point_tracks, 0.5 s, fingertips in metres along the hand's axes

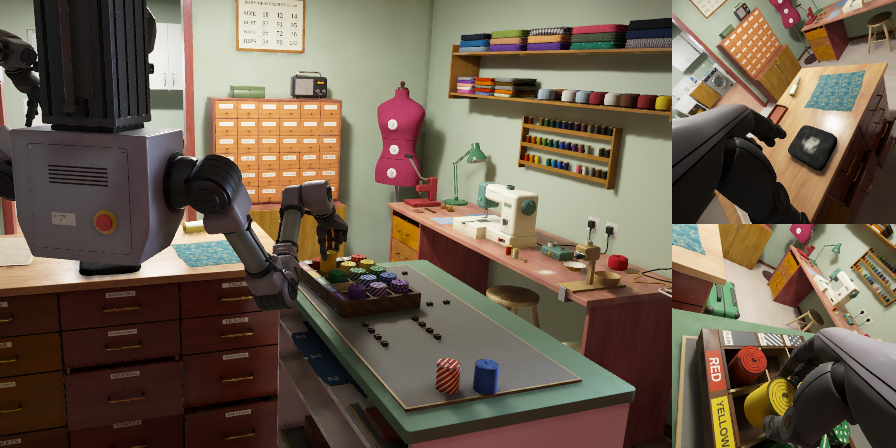R -22 87 1842, 1 97 22, 37 -21 91, 37, tips 15 20 124, 23 72 125, 5 72 125, -12 43 56, -28 40 50. L -813 -284 1736, -3 97 24, -17 23 -96, 96, tips 15 12 123, 26 -105 124, 5 -106 125, -16 -106 122, -40 -102 103. Base. Camera 1545, 3 -97 -24
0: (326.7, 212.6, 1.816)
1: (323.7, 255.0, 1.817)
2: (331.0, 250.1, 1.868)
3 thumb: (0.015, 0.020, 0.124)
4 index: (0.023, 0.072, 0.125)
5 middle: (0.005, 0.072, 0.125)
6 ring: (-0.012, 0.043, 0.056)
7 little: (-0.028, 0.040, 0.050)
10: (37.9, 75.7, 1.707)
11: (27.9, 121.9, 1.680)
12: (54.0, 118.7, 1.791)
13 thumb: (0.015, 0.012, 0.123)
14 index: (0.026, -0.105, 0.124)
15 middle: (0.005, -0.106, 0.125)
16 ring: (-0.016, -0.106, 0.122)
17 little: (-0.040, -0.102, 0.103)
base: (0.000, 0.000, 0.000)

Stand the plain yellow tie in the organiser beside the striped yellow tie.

0: (326.0, 226.9, 1.826)
1: (324.1, 268.5, 1.833)
2: (329.6, 264.4, 1.872)
3 thumb: (0.015, 0.021, 0.124)
5 middle: (0.005, 0.071, 0.125)
10: (37.9, 75.7, 1.707)
11: (28.0, 121.9, 1.680)
12: (54.1, 118.7, 1.791)
